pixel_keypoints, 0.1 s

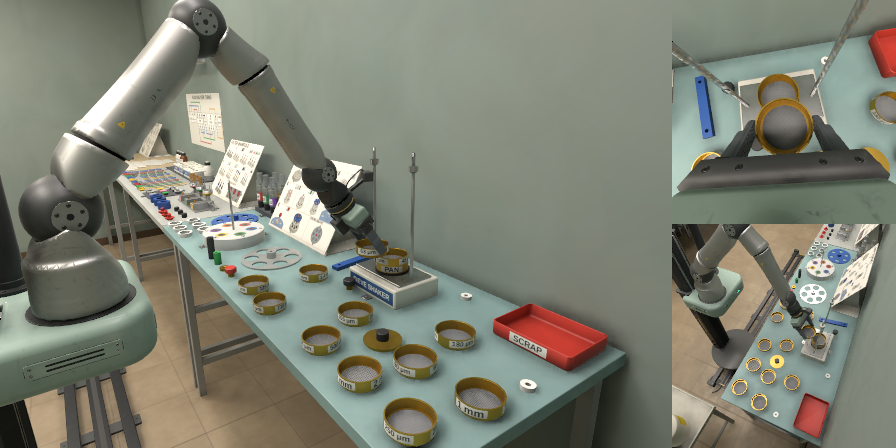R 84 47 1065, 54 69 48, 46 24 -85, 79. Base. Camera 500, -3 -96 -29

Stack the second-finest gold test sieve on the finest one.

R523468520537512516559526527
